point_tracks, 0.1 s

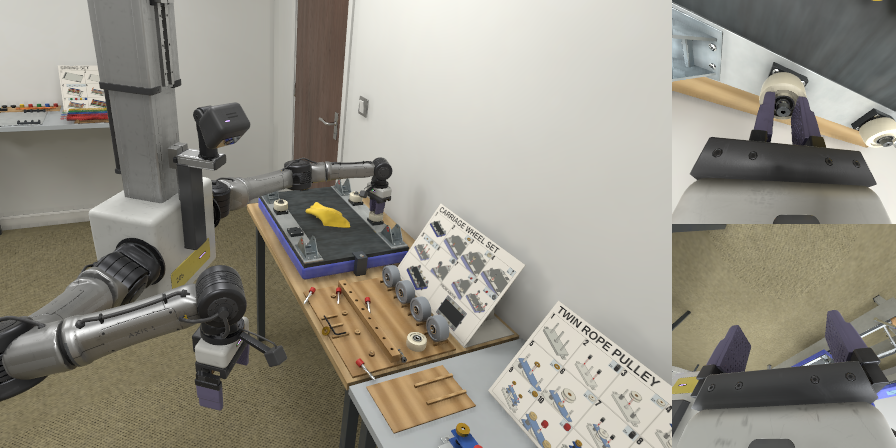R -190 264 803, -7 88 46, -23 43 -87, 94. L 164 -61 1888, -7 88 47, -60 -41 68, 23. Base. Camera 932, 7 -88 -46
0: (221.3, 321.7, 0.748)
1: (238.1, 354.2, 0.852)
2: (208.8, 402.2, 0.753)
10: (379.0, 180.5, 1.833)
11: (372.1, 205.9, 1.903)
12: (379.3, 210.1, 1.874)
base: (0.000, 0.000, 0.000)

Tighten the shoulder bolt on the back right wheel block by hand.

0: (221.4, 321.6, 0.748)
1: (238.2, 354.1, 0.852)
2: (208.9, 402.1, 0.753)
10: (379.1, 180.5, 1.832)
11: (370.7, 206.8, 1.895)
12: (380.9, 209.2, 1.881)
